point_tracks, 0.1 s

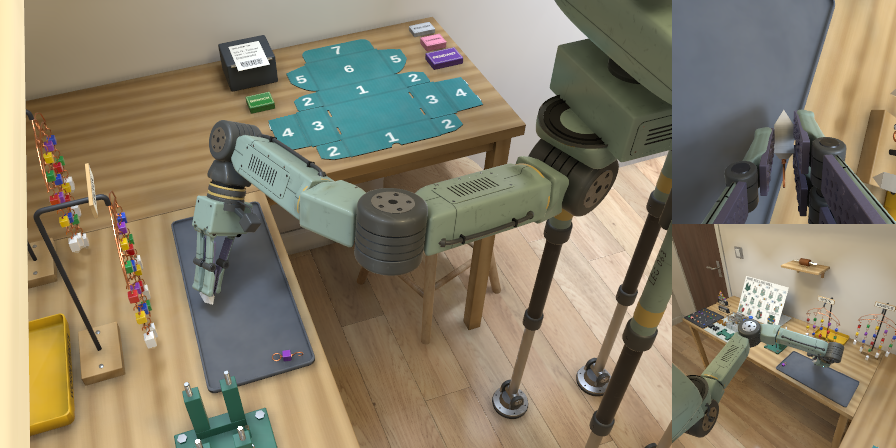R -217 101 1219, -20 97 15, -66 -2 -75, 13. Base. Camera 983, -4 -71 -71
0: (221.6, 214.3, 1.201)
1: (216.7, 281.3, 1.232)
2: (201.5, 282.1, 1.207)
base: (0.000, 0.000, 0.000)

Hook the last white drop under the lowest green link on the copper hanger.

0: (219.1, 223.4, 1.184)
1: (204.6, 287.1, 1.223)
2: (196.3, 290.5, 1.195)
